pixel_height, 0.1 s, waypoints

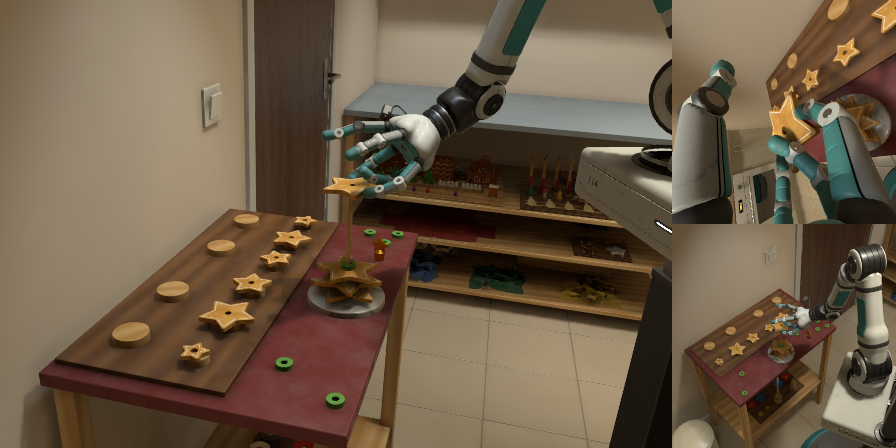R 55 338 1019, -79 54 -29, 61 68 -39, 76, tips 0 -93 146, 34 -13 149, -6 -8 130, -22 28 149, -86 -28 147. Base. Camera 566, 1 38 92, 100 -4 0

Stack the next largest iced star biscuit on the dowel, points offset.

R359185216500500500485i490506497m500500500r508493497l500500500 B500501500
